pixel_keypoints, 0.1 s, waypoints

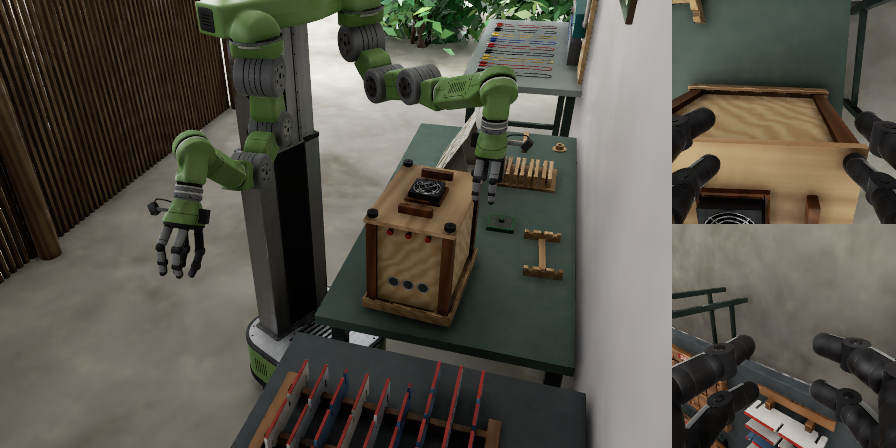R -333 97 1242, -13 99 -2, 24 5 97, 37, tips 18 -26 147, 18 27 146, -18 26 147, -18 -26 146. L 369 -90 1431, 5 84 54, -38 51 -77, 93, tips 19 55 146, 18 -54 147, -18 -54 147, -18 54 146. Base. Camera 1085, -4 -84 -54

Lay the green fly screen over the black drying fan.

R350483500336567497350566502t500500500i500501500m500500500r500501500 L670391543661473539669439543t499506500i500495500m500494500r500506500 B500500500
